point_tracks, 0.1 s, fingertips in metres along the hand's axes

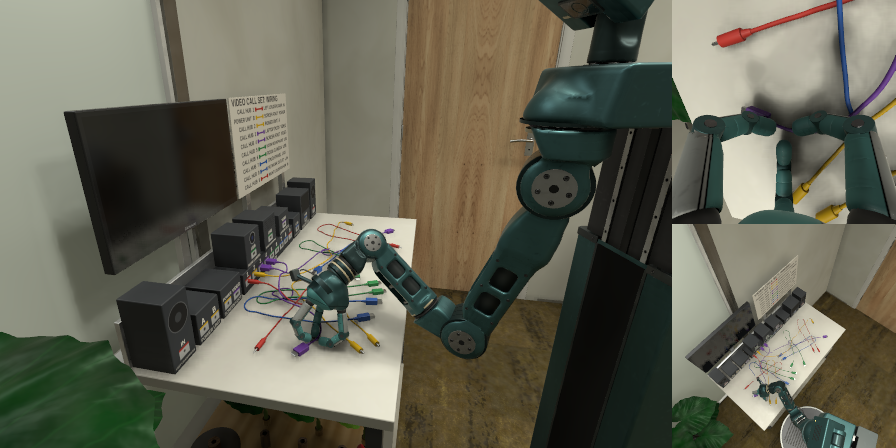R -49 256 825, -29 94 16, 80 14 58, 21, tips 0 -19 137, 17 10 136, -16 9 136. Base. Camera 535, -1 -94 -35
0: (328.3, 289.8, 0.806)
1: (304.8, 340.3, 0.813)
2: (320.6, 339.6, 0.837)
3 thumb: (0.000, -0.019, 0.137)
4 index: (0.017, 0.010, 0.136)
5 middle: (-0.016, 0.009, 0.136)
base: (0.000, 0.000, 0.000)

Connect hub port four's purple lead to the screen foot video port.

0: (329.5, 282.0, 0.801)
1: (305.9, 332.8, 0.809)
2: (321.7, 332.3, 0.833)
4 index: (0.017, 0.010, 0.137)
5 middle: (-0.016, 0.010, 0.136)
